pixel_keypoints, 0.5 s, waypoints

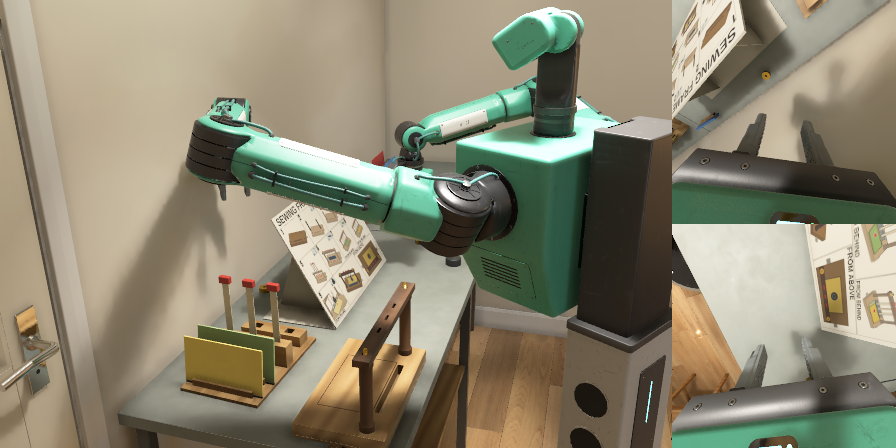R 199 -30 1847, 3 94 34, -91 -12 41, 46. L -237 -75 1617, -5 78 62, -93 18 -30, 46. Base. Camera 802, -3 -94 -35

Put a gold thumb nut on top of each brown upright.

R579429606589486613567488595 L395497504388544522416540512 B500500500
